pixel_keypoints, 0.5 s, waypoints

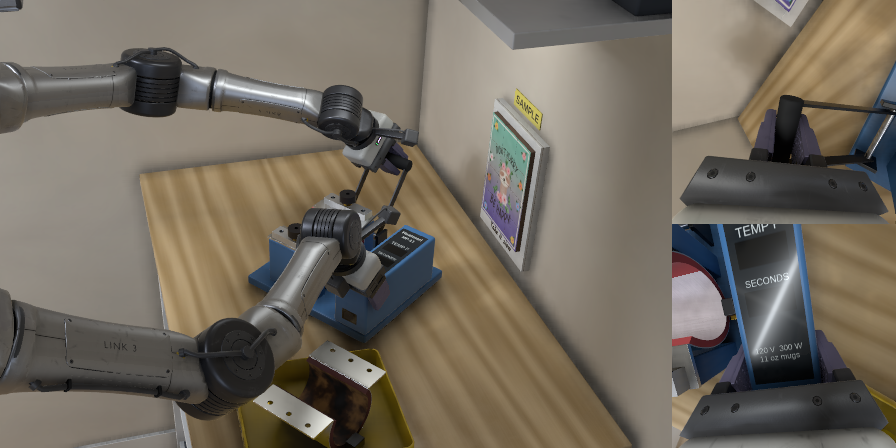R 41 104 1485, 28 52 81, 78 36 -50, 65. L 106 -117 1698, 57 43 70, -48 86 -14, 21. Camera 1003, 2 -83 -56

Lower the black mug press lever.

R505539500507581498544608501 L507352477541409479547396477
